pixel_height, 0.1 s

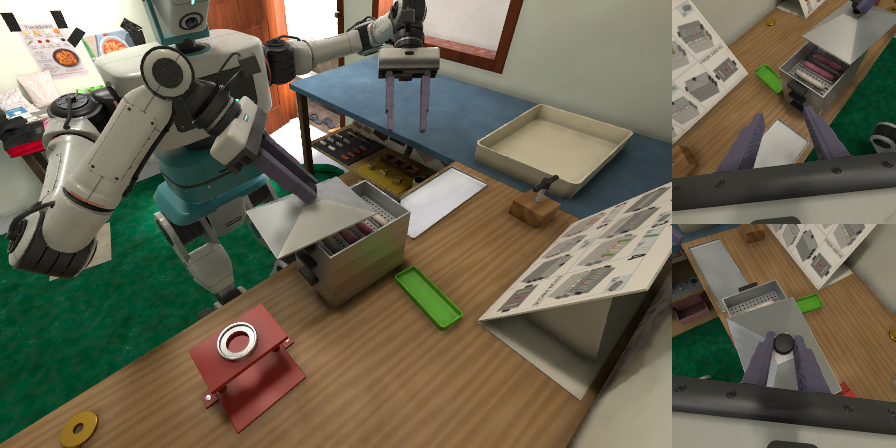R -60 345 464, 64 77 2, 3 0 -100, 29. L 144 349 688, -5 71 -71, -100 0 8, 60. Base. Camera 600, -2 68 73, 100 3 0

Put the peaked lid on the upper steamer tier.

R312183249500491499471 L405125252 B500500500
